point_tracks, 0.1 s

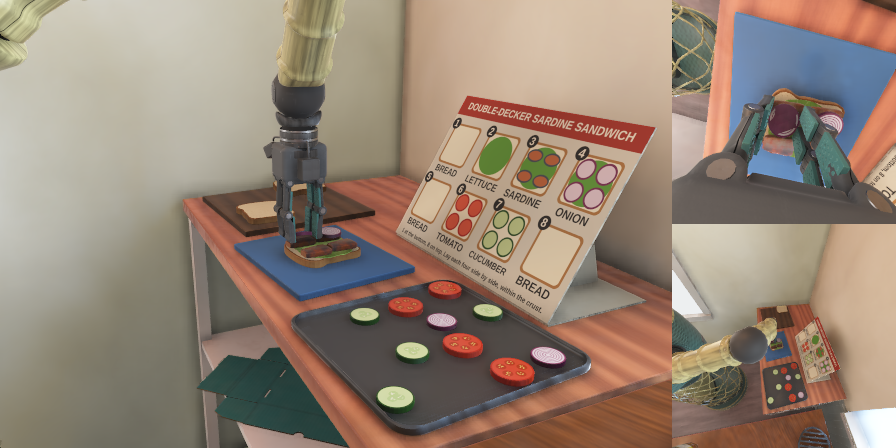R -62 5 1041, 0 95 32, 89 -14 43, 37. Base. Camera 394, 0 -95 -32
0: (298.3, 158.1, 1.002)
1: (284.1, 228.1, 1.029)
2: (314.1, 223.5, 1.053)
base: (0.000, 0.000, 0.000)

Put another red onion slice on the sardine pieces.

0: (298.4, 160.7, 1.003)
1: (284.4, 230.6, 1.029)
2: (314.2, 226.0, 1.053)
